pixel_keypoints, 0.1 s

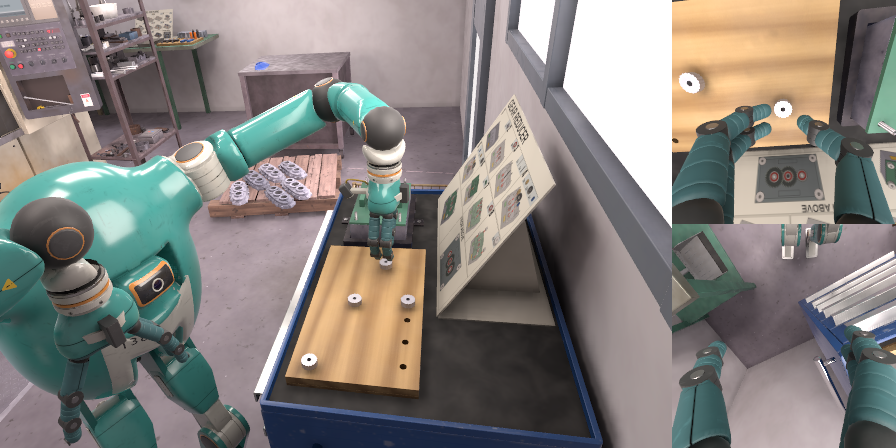R -265 208 585, 8 85 52, 59 -46 66, 126, tips 0 -75 146, 12 74 147, -12 74 147. L 96 42 876, 8 85 52, 32 -52 79, 28, tips 0 23 145, 12 -22 147, -12 -22 147. Base. Camera 1534, -8 -85 -52

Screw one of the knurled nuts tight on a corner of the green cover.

R259637500i500500500 L547464513552533515545557510t500500500i500500500
